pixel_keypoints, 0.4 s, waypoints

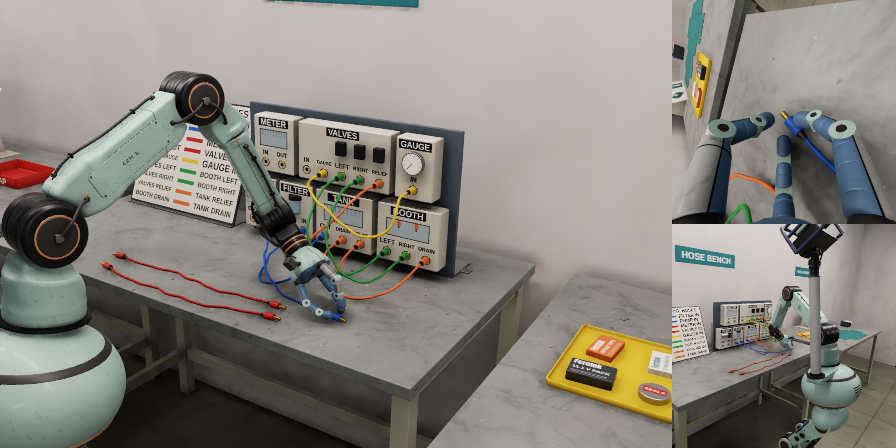R -1 181 1581, 55 79 -29, -46 57 68, 26, tips 0 -21 146, 18 10 147, -18 10 146. Base. Camera 748, 1 -94 -35

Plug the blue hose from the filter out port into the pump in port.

R469567503505623501494640503t500500500i500500500m500500500 B500500500
